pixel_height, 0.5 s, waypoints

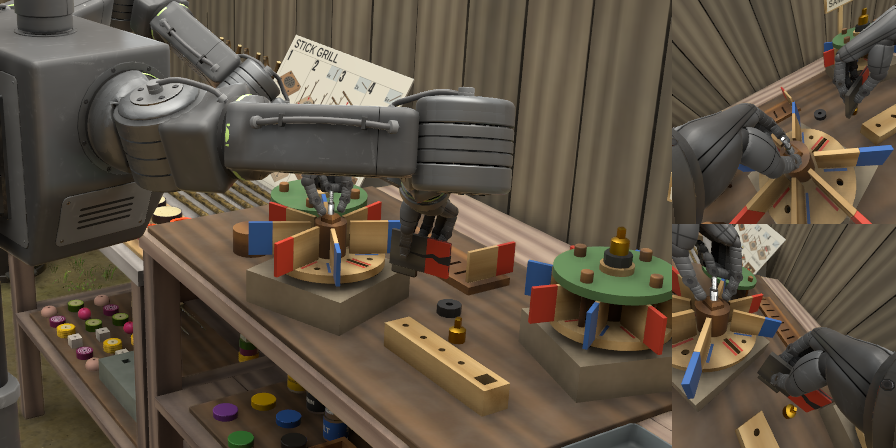R 115 568 1398, -19 97 12, 43 -3 90, 1, tips 14 31 104, 20 45 105, 4 43 105, -11 41 103, -23 41 92. L 9 549 1498, 17 94 -30, -88 0 -48, 10, tips 16 -23 104, 14 -54 105, 6 -37 59, -8 -35 52, -18 -33 47. Base. Camera 705, 1 36 93, 100 -3 0

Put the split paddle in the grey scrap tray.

R463303119502450475499t498515494i496490496m499496498r501496499l500501500 L323171198508531502505t497503501i499496501m500500503r500501503l500501502 B500500500
